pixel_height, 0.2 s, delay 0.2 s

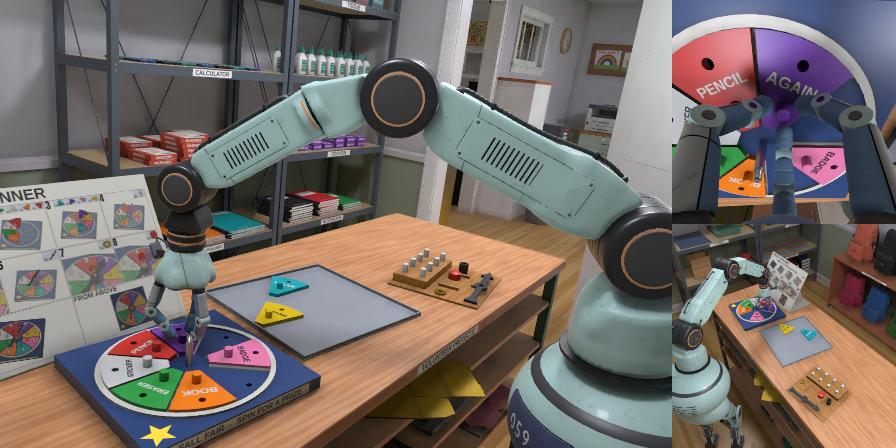R -210 448 838, -1 100 2, 95 0 30, 26, tips 0 -20 146, 18 10 146, -19 11 146. Base. Camera 502, 3 27 96, 100 -10 0

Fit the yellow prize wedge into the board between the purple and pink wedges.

R211308076499487500501t500500500i500500500m500500500
